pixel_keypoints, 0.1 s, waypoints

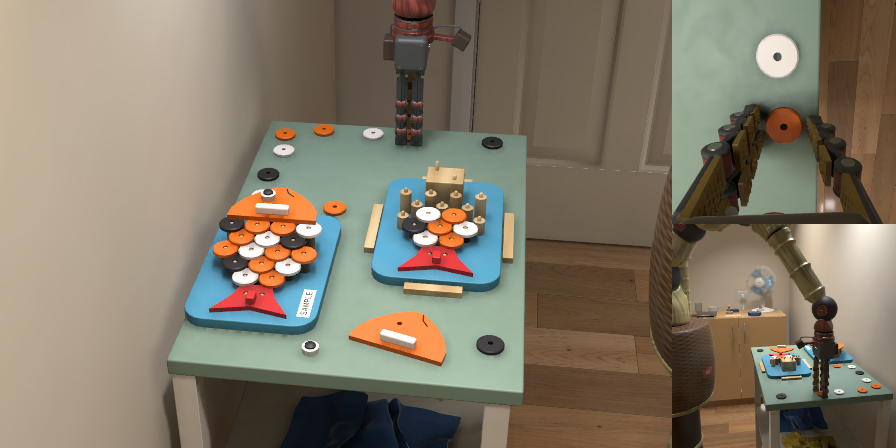R 127 -167 1842, 1 84 55, 15 -55 83, 43. Base. Camera 1669, -2 -84 -55

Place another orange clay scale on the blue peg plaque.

R575257500572364503573344497 B501500500
